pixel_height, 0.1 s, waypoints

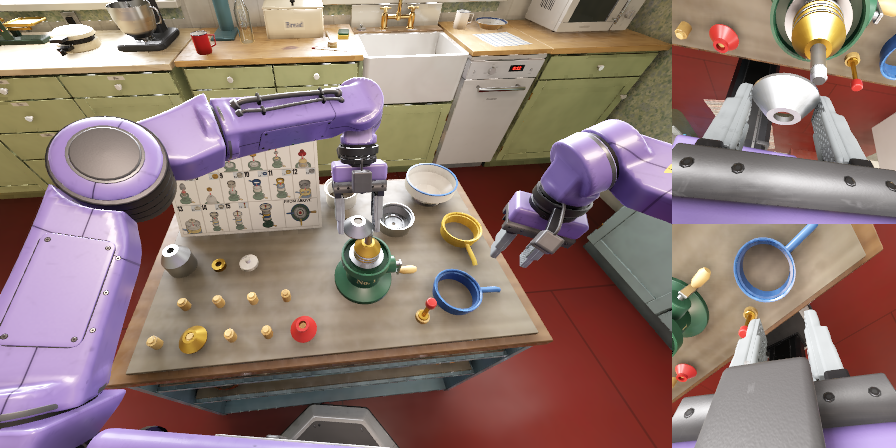R 323 408 276, 0 100 0, 91 0 -41, 40. L 44 397 335, 3 90 -44, 100 1 9, 59. Base. Camera 642, 0 76 65, 100 0 0

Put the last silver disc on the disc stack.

R510252234499499500500 L371223236500497500490 B500500500
